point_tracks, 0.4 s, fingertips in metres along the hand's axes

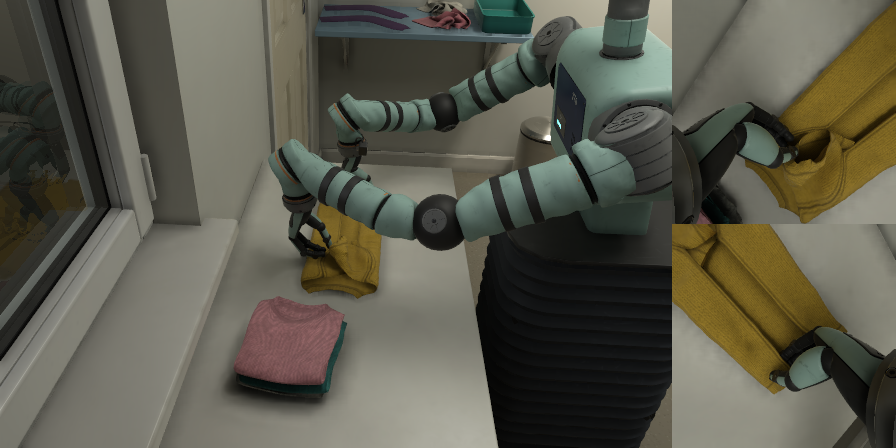R 78 -64 1330, 69 62 37, -72 53 45, 5, tips 13 31 104, 17 49 105, 3 47 105. L -22 46 1155, 70 61 36, 71 -54 -45, 8, tips 13 -30 103, 18 -51 105, 3 -51 104. Base. Camera 1542, 1 -82 -58
0: (332.7, 160.9, 1.286)
1: (372.8, 192.1, 1.325)
2: (364.8, 198.1, 1.336)
3 thumb: (0.013, 0.031, 0.104)
4 index: (0.017, 0.049, 0.105)
5 middle: (0.003, 0.047, 0.105)
10: (280.3, 208.7, 1.111)
11: (329.0, 242.5, 1.149)
12: (319.4, 249.6, 1.161)
13 thumb: (0.013, -0.030, 0.103)
14 index: (0.018, -0.051, 0.105)
15 middle: (0.003, -0.051, 0.104)
base: (0.000, 0.000, 0.000)

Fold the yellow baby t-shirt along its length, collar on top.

0: (330.6, 159.8, 1.284)
1: (372.5, 189.9, 1.321)
2: (360.6, 198.6, 1.337)
3 thumb: (0.013, 0.025, 0.104)
4 index: (0.018, 0.054, 0.105)
5 middle: (0.003, 0.054, 0.105)
10: (278.1, 207.2, 1.109)
11: (328.3, 240.3, 1.146)
12: (315.2, 249.7, 1.162)
13 thumb: (0.013, -0.025, 0.104)
14 index: (0.018, -0.053, 0.105)
15 middle: (0.003, -0.054, 0.105)
